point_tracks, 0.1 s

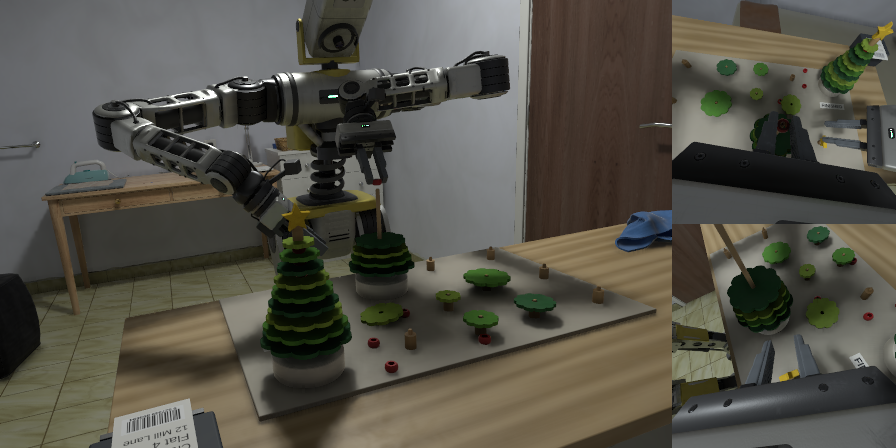R -31 39 895, 75 62 24, 11 23 -97, 29. L 77 -92 922, 19 84 -50, -98 11 -19, 18. Base. Camera 377, -6 -97 -24
0: (267.7, 203.4, 0.867)
1: (317.1, 240.7, 0.919)
2: (319.1, 247.8, 0.872)
10: (361.3, 128.4, 0.982)
11: (365.8, 176.1, 0.919)
12: (384.7, 174.2, 0.926)
base: (0.000, 0.000, 0.000)

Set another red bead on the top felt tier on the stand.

0: (267.6, 203.2, 0.867)
1: (317.0, 240.5, 0.918)
2: (319.1, 247.6, 0.871)
10: (362.1, 131.6, 0.978)
11: (368.0, 179.5, 0.915)
12: (384.1, 177.8, 0.921)
